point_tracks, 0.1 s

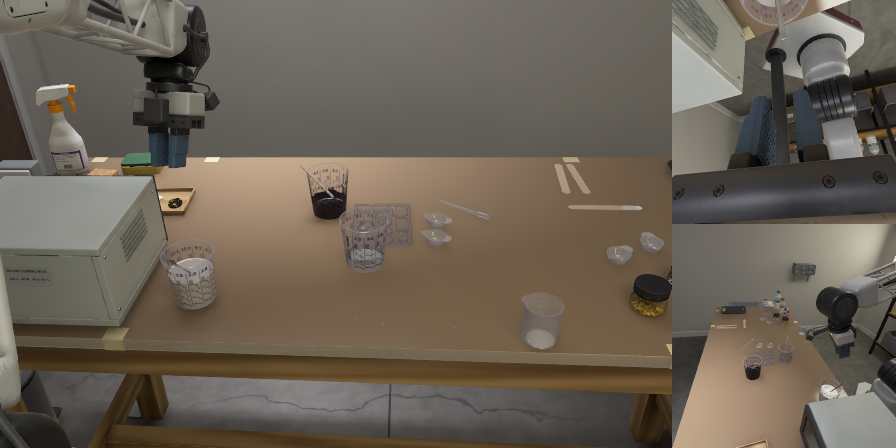R -262 -102 977, -6 98 18, 96 10 -25, 19. Camera 681, -5 -85 -52
0: (168.6, 80.0, 0.956)
1: (156.6, 157.3, 0.982)
2: (179.1, 159.2, 0.972)

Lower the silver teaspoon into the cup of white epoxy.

done
